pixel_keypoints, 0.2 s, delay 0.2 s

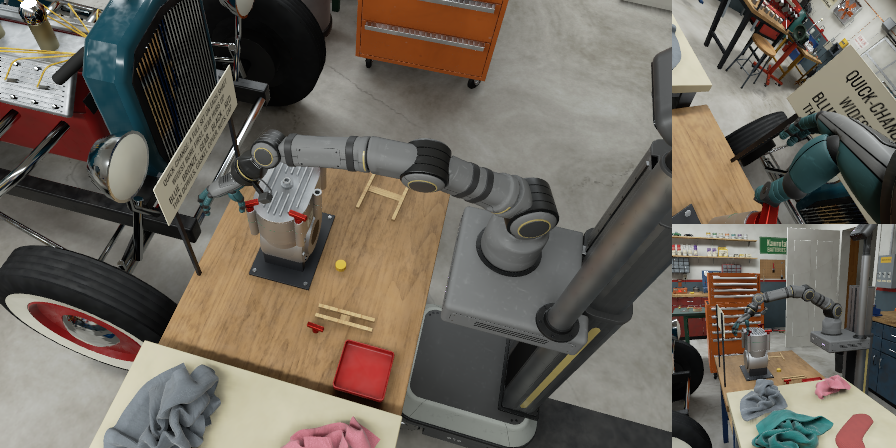R -251 -33 1250, -7 57 82, -100 1 -9, 63, tips 11 2 105, 20 78 106, 5 79 105. Base. Camera 2028, 1 -56 -83

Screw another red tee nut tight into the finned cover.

R390415467408468470380469470t501513500i500489500m500488500 B500500500
